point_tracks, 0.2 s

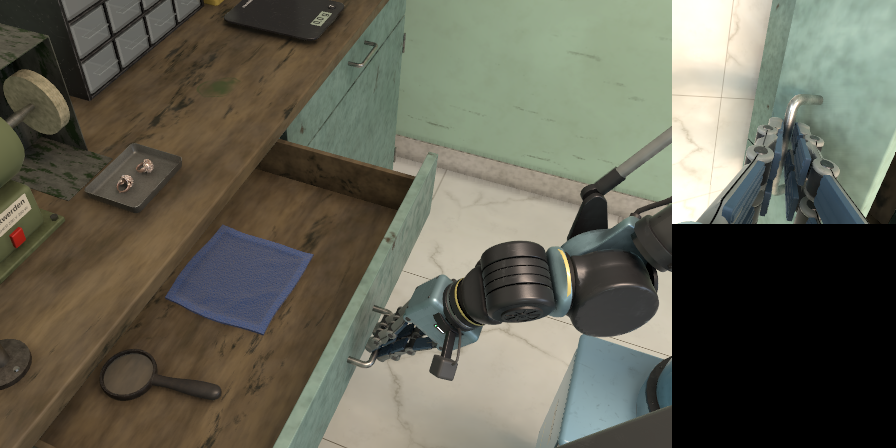R 73 167 950, -54 39 74, -73 -65 -19, 10. Camera 868, 0 -70 -71
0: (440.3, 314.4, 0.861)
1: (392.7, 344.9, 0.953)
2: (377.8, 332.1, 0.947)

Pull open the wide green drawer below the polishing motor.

0: (457.4, 315.2, 0.848)
1: (406.4, 345.3, 0.939)
2: (396.2, 336.8, 0.936)
